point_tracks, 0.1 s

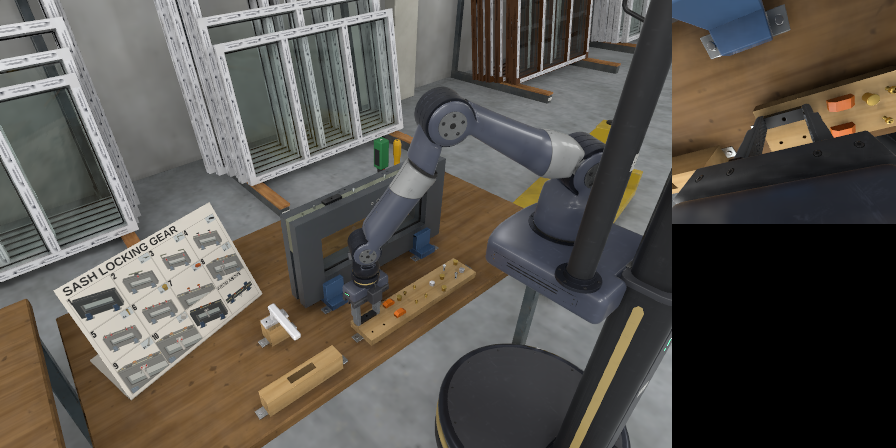R 80 235 1152, 6 82 57, 80 -38 46, 53. Base. Camera 1629, -6 -82 -57
0: (364.6, 279.0, 1.083)
1: (354.7, 320.2, 1.135)
2: (376.4, 306.9, 1.168)
base: (0.000, 0.000, 0.000)

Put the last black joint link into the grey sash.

0: (364.6, 277.3, 1.080)
1: (356.2, 317.7, 1.134)
2: (375.0, 306.2, 1.163)
